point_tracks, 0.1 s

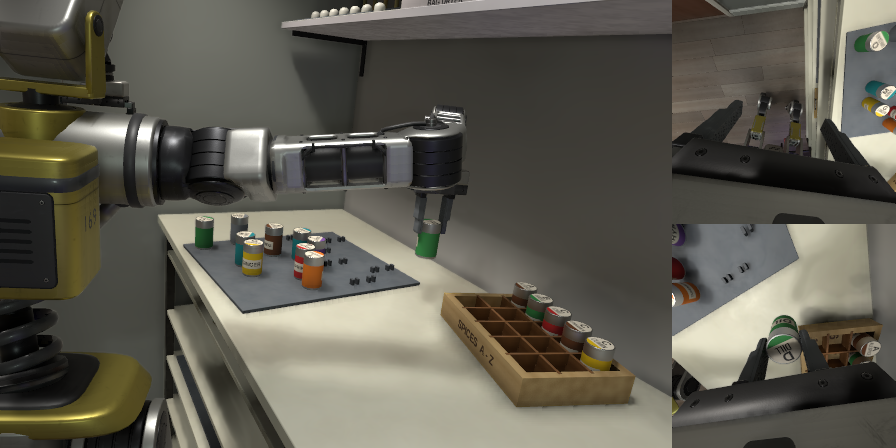R 188 6 1039, -11 96 27, 95 2 31, 42. L -473 -163 1029, -10 96 27, 99 6 16, 110. Base. Camera 444, 10 -96 -27
0: (438.8, 167.0, 1.006)
1: (415.0, 225.6, 1.029)
2: (442.7, 226.3, 1.048)
10: (95.0, 78.7, 0.996)
11: (131.0, 143.7, 1.040)
12: (61.8, 138.4, 1.019)
base: (0.000, 0.000, 0.000)

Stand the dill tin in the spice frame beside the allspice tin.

0: (464.2, 171.2, 0.988)
1: (445.5, 232.9, 1.002)
2: (463.0, 229.7, 1.038)
10: (95.0, 78.7, 0.996)
11: (131.0, 143.7, 1.040)
12: (61.7, 138.4, 1.019)
